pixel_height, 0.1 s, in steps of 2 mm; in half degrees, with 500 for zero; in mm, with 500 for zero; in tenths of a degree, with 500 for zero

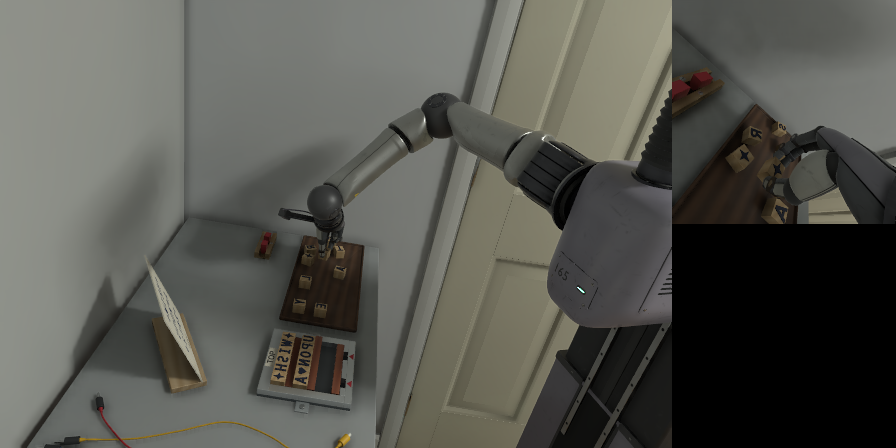R 64 641 1045, 1 100 5, 32 -5 95, 21, tips 12 22 104, 20 56 105, 5 56 105, -8 34 51. Base. Camera 1495, 7 48 88, 99 -14 0

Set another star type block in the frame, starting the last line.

R325248433500484500485t501508498i499496499m500496499r500500499 B500500500
